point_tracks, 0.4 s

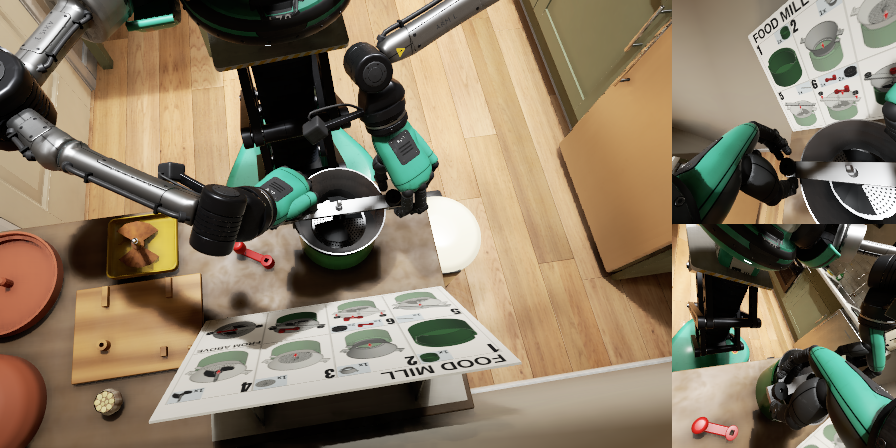R -83 -21 714, 0 37 93, 58 -76 30, 32, tips 15 23 124, 24 70 126, 6 70 125, -10 40 66, -22 39 60. L 92 -45 724, -1 36 93, -62 -73 28, 32, tips 15 -23 124, 24 -70 125, 6 -70 125, -10 -40 66, -21 -39 60. Base. Camera 800, 0 -36 -93
0: (273.3, 174.9, 0.602)
1: (272.7, 222.5, 0.706)
2: (292.8, 197.8, 0.722)
3: (0.015, 0.023, 0.124)
4: (0.024, 0.070, 0.126)
5: (0.006, 0.070, 0.125)
6: (-0.010, 0.040, 0.066)
7: (-0.022, 0.039, 0.060)
10: (403.4, 158.1, 0.612)
11: (381.8, 183.6, 0.731)
12: (403.2, 206.7, 0.716)
13: (0.015, -0.023, 0.124)
14: (0.024, -0.070, 0.125)
15: (0.006, -0.070, 0.125)
16: (-0.010, -0.040, 0.066)
17: (-0.021, -0.039, 0.060)
base: (0.000, 0.000, 0.000)

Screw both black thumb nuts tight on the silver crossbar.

0: (273.9, 174.8, 0.604)
1: (281.6, 225.4, 0.706)
2: (283.7, 195.1, 0.725)
6: (-0.010, 0.041, 0.065)
7: (-0.021, 0.039, 0.060)
10: (403.8, 157.8, 0.611)
11: (377.8, 190.2, 0.726)
12: (409.1, 198.7, 0.720)
13: (0.015, -0.022, 0.124)
